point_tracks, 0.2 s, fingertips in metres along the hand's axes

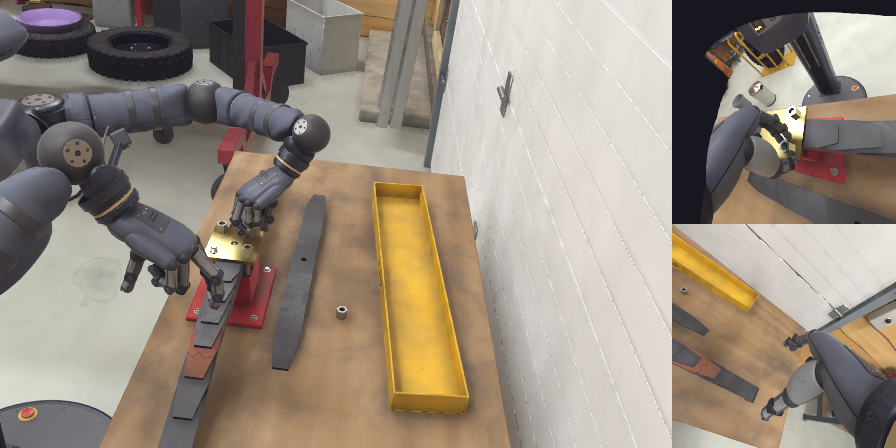R -217 88 902, -8 84 53, 99 12 -4, 96, tips 15 -12 123, 23 106 124, 6 106 125, -10 40 66, -21 39 60. L -161 7 1362, -9 85 52, 87 -19 46, 27, tips 15 -26 125, 24 -68 125, 7 -68 125, -10 -40 66, -22 -39 60. Base. Camera 892, 8 -84 -53
0: (166.3, 212.0, 0.838)
1: (127.5, 283.8, 0.904)
2: (213.8, 295.0, 0.899)
3 thumb: (0.015, -0.012, 0.123)
4 index: (0.023, 0.106, 0.124)
5 middle: (0.006, 0.106, 0.125)
6 ring: (-0.010, 0.040, 0.066)
7 little: (-0.021, 0.039, 0.060)
10: (255.5, 173.0, 1.299)
11: (264.8, 224.0, 1.373)
12: (243.1, 228.6, 1.351)
13 thumb: (0.015, -0.026, 0.125)
14 index: (0.024, -0.068, 0.125)
15 middle: (0.007, -0.068, 0.125)
16 ring: (-0.010, -0.040, 0.066)
17 little: (-0.022, -0.039, 0.060)
base: (0.000, 0.000, 0.000)

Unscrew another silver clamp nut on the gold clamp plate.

0: (166.2, 211.5, 0.837)
1: (127.4, 283.3, 0.904)
2: (213.7, 294.5, 0.899)
6 ring: (-0.010, 0.040, 0.067)
10: (255.2, 173.5, 1.298)
11: (265.8, 227.3, 1.363)
12: (241.9, 226.0, 1.360)
14 index: (0.024, -0.067, 0.125)
16 ring: (-0.010, -0.040, 0.065)
17 little: (-0.021, -0.039, 0.060)
